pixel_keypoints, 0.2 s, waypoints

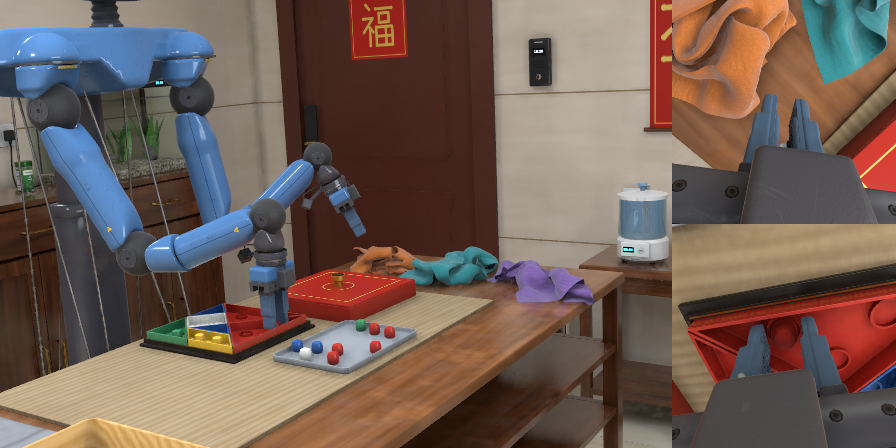R -127 203 1870, 6 98 17, -57 18 -80, 30. L 62 16 2352, 49 86 16, -2 20 -98, 13. Base. Camera 1386, -6 -98 -18

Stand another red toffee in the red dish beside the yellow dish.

R435553499447631499432640499 L500449500 B500500500
